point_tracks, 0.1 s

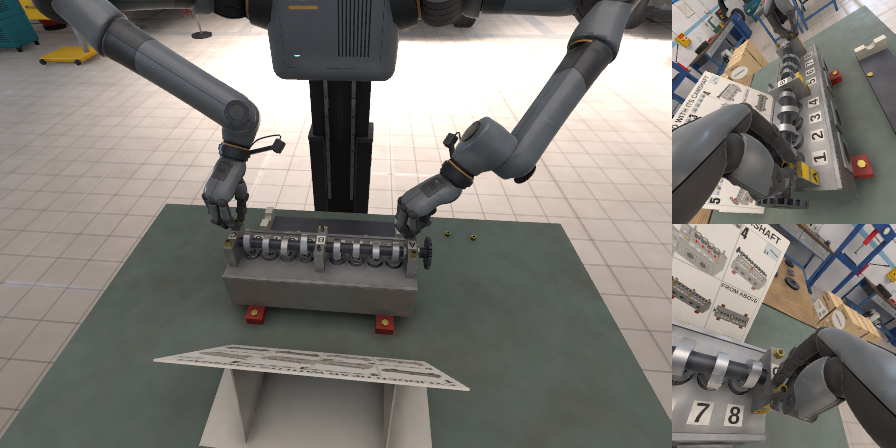R -223 -9 749, 2 73 68, -47 61 -63, 8, tips 17 34 124, 25 59 125, 6 58 124, -13 40 66. L 164 9 717, 2 72 69, 95 -24 22, 4, tips 16 -35 123, 24 -56 124, 6 -55 124, -13 -42 57. Base. Camera 704, -2 -72 -69
0: (221.5, 174.6, 0.667)
1: (239.4, 215.4, 0.758)
2: (231.0, 223.0, 0.740)
3: (0.017, 0.034, 0.124)
4: (0.025, 0.059, 0.125)
5: (0.006, 0.058, 0.124)
6: (-0.013, 0.040, 0.066)
10: (420.6, 182.0, 0.634)
11: (416.6, 225.8, 0.720)
12: (406.5, 228.5, 0.715)
13: (0.016, -0.035, 0.123)
14: (0.024, -0.056, 0.124)
15: (0.006, -0.055, 0.124)
16: (-0.013, -0.042, 0.057)
base: (0.000, 0.000, 0.000)

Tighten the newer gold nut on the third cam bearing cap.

0: (220.8, 175.2, 0.665)
1: (238.6, 217.7, 0.752)
2: (230.7, 221.9, 0.743)
3: (0.018, 0.043, 0.121)
4: (0.025, 0.057, 0.124)
5: (0.006, 0.057, 0.124)
6: (-0.013, 0.040, 0.064)
10: (421.0, 182.4, 0.635)
11: (416.6, 227.5, 0.718)
12: (407.2, 227.6, 0.718)
13: (0.017, -0.045, 0.120)
14: (0.024, -0.051, 0.123)
15: (0.006, -0.051, 0.122)
16: (-0.013, -0.041, 0.058)
